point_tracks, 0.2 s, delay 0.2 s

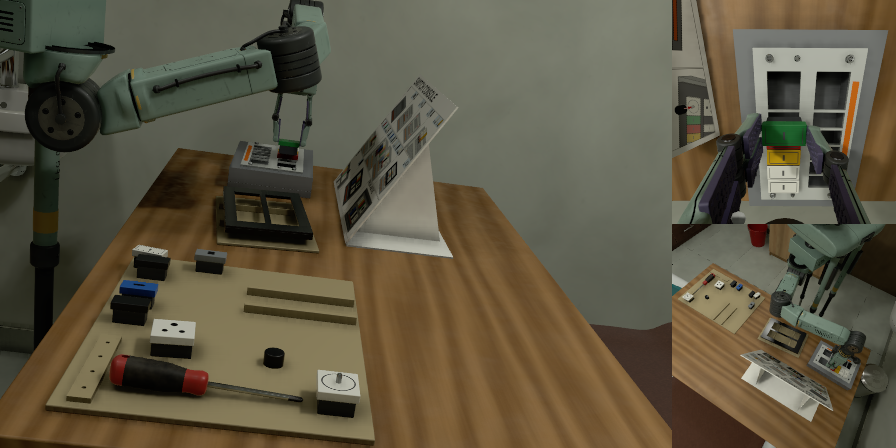R -97 -189 1753, -14 95 29, -99 -12 -7, 44. Base. Camera 454, 14 -95 -29
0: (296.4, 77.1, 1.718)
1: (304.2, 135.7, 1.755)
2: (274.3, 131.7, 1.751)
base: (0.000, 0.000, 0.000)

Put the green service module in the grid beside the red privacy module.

0: (296.0, 80.8, 1.721)
1: (301.4, 138.8, 1.757)
2: (276.5, 135.6, 1.754)
